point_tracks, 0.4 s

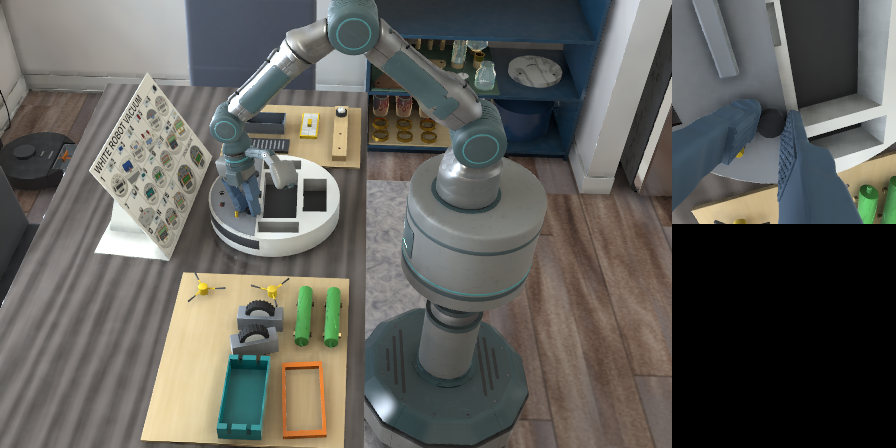R -204 -37 1914, 17 79 59, 87 16 -47, 22. Base. Camera 2103, 2 -74 -67
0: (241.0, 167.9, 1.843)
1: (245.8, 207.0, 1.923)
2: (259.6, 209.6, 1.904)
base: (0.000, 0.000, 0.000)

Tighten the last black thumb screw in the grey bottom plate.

0: (245.0, 166.3, 1.849)
1: (249.0, 206.8, 1.923)
2: (251.4, 212.8, 1.897)
